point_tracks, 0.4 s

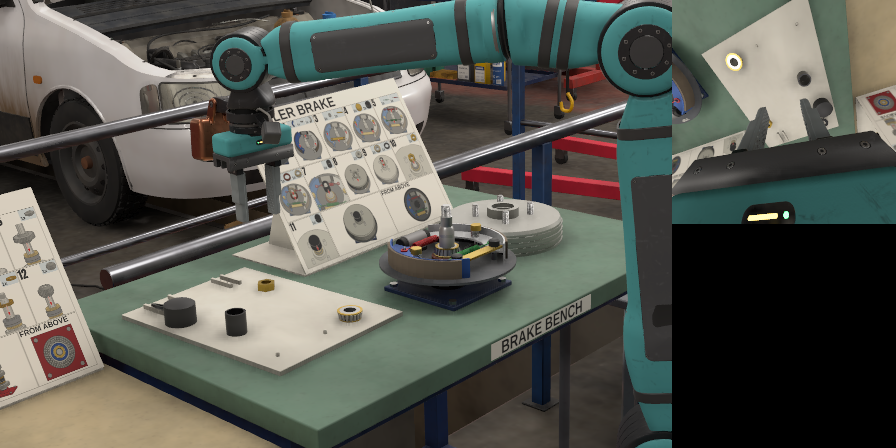R -115 -22 1660, 6 95 31, -80 23 -56, 45. Camera 1466, -5 -95 -30
0: (250.7, 129.2, 1.623)
1: (275.2, 203.5, 1.678)
2: (238.7, 213.1, 1.642)

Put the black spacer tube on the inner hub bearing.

0: (222.8, 186.0, 1.626)
1: (247.8, 258.6, 1.680)
2: (210.7, 269.1, 1.644)
